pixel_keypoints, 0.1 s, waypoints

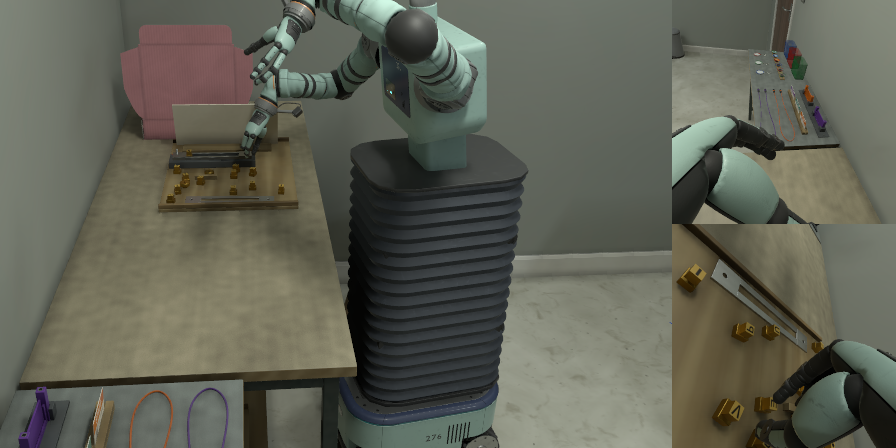R -232 -193 2071, -24 81 54, -46 40 -79, 10, tips 12 23 105, 13 55 106, 5 37 62. L -161 -308 1462, -79 56 25, -23 -65 72, 81, tips 13 10 103, 18 -89 104, 3 -89 105. Base. Camera 860, 2 -89 -46

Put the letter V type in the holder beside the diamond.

R430338501420393498416397500t500500500i501500500m500500500 L465202500 B500500500
